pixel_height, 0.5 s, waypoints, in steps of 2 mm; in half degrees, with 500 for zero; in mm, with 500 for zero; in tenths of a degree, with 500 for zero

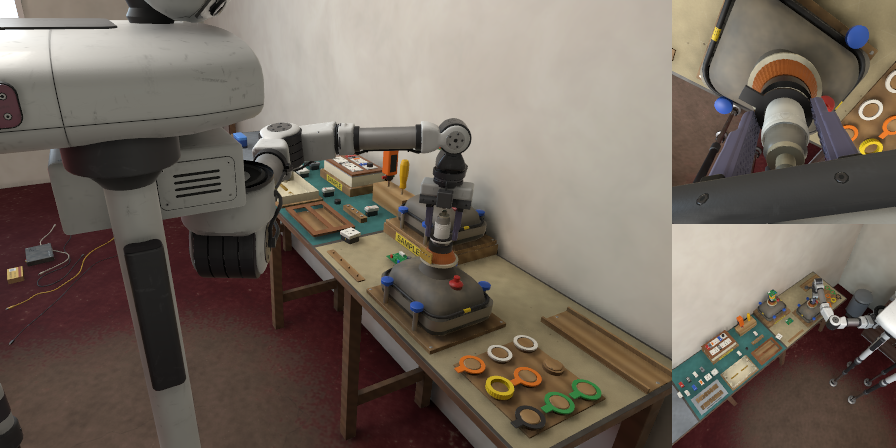R 251 479 975, 0 100 -1, 95 0 -31, 49. Base. Camera 1470, 1 43 90, 100 -2 0

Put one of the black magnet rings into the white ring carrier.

R441232495500500501515 B500500500
